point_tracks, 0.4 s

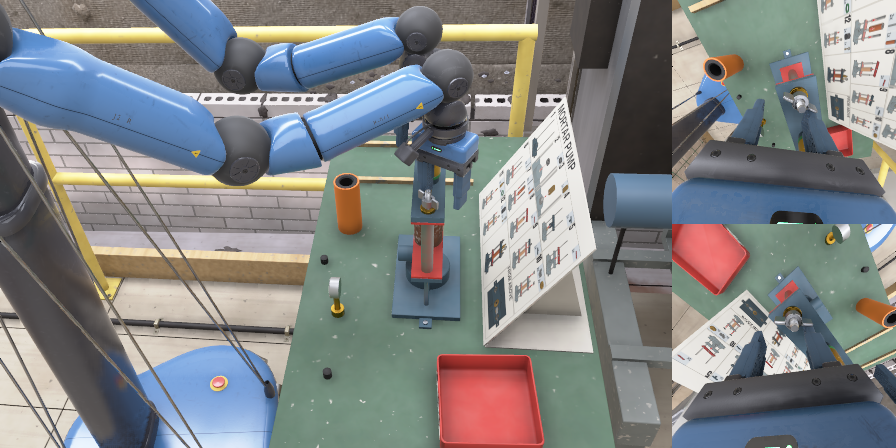R 178 -52 1147, 8 73 68, -80 -36 48, 53. L 148 -147 1253, 7 72 69, 83 34 -44, 53. Base. Camera 1048, -8 -72 -68
0: (444.0, 133.1, 1.065)
1: (461.7, 199.5, 1.129)
2: (423.2, 184.4, 1.165)
10: (417.3, 85.4, 1.170)
11: (434.6, 148.0, 1.237)
12: (399.0, 136.4, 1.269)
base: (0.000, 0.000, 0.000)

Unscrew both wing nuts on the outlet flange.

0: (429.8, 147.2, 1.044)
1: (448.3, 214.2, 1.108)
2: (409.4, 198.1, 1.143)
10: (429.1, 73.4, 1.193)
11: (445.9, 135.6, 1.259)
12: (410.5, 124.6, 1.292)
